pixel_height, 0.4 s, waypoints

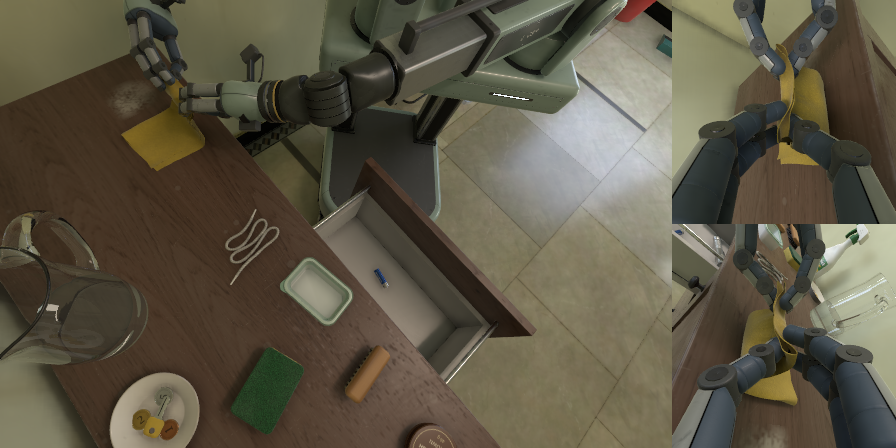R -228 455 427, 30 28 -91, -46 -79 -40, 0, tips 0 -6 147, 12 7 148, -12 6 148. L -181 455 375, -89 40 20, 45 80 39, 0, tips 0 6 147, 12 -5 148, -12 -6 148. Camera 759, 13 92 36, 99 -14 0

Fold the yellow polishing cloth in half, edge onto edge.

R163079306503500496500t500511495i500492497m500492496 L187106305502500497500t500491496i500508497m500507497
